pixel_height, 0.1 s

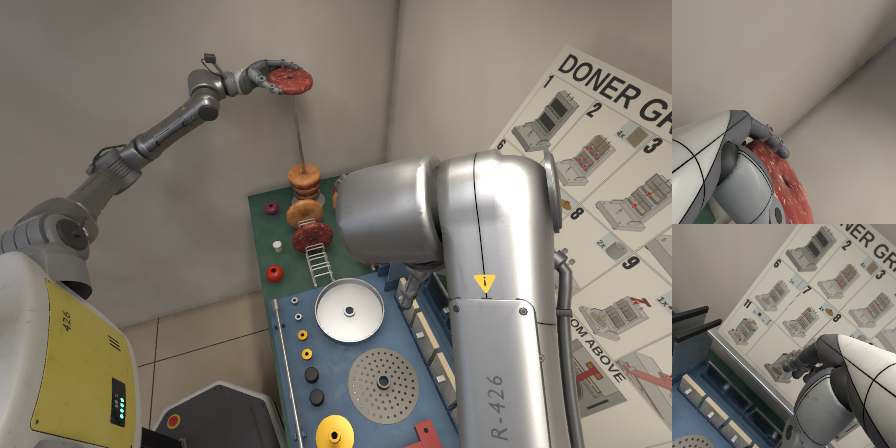R 126 388 234, 0 100 0, 88 0 47, 104, tips 9 -10 133, 25 112 135, 7 113 135, -11 113 131. L -148 397 888, 94 8 -32, -32 3 -95, 101, tips 9 11 132, 24 -92 135, 7 -119 134, -11 -97 131. Base. Camera 899, -3 75 66, 100 4 0

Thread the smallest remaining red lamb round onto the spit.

R438277511500500500500t500500500m500500500r500500500 L287076501495498496487t497497500i500498500m500512501r500500500 B500500500
